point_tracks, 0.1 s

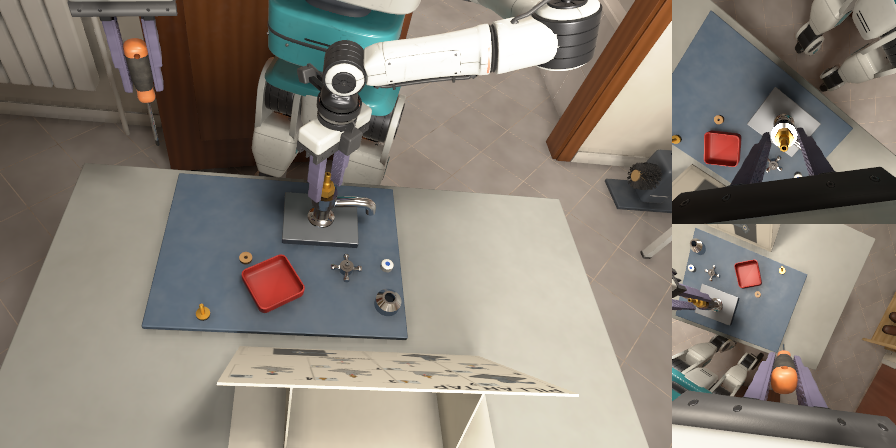R -293 -218 747, -12 60 79, -97 11 -23, 32. L -19 -71 914, -12 59 80, 67 -54 51, 48. Base. Camera 811, 12 -59 -79
0: (124.9, 4.9, 0.652)
1: (160.1, 79.1, 0.753)
2: (123.7, 80.6, 0.741)
10: (332.5, 137.7, 0.819)
11: (337.1, 175.8, 0.932)
12: (312.0, 194.3, 0.897)
base: (0.000, 0.000, 0.000)

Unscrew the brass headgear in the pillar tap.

0: (124.9, 4.6, 0.652)
1: (149.1, 79.4, 0.749)
2: (134.9, 79.9, 0.744)
10: (332.9, 137.7, 0.818)
11: (342.4, 181.8, 0.924)
12: (307.6, 188.1, 0.904)
